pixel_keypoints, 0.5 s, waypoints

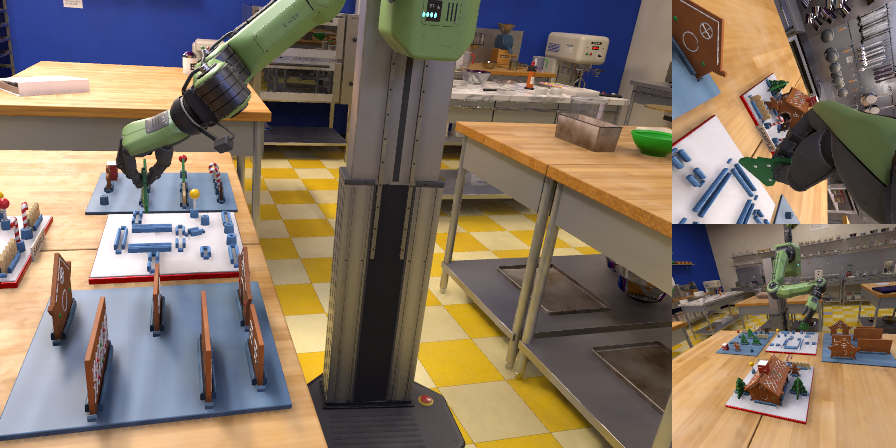R -331 -79 967, -33 60 73, -91 -1 -41, 0, tips 14 38 124, 23 52 126, 6 54 125, -10 43 56. Base. Camera 471, 8 -93 -36

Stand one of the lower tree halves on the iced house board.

R313355501315431502300430500t503518493i498488495m499493497r500500500 B500500527
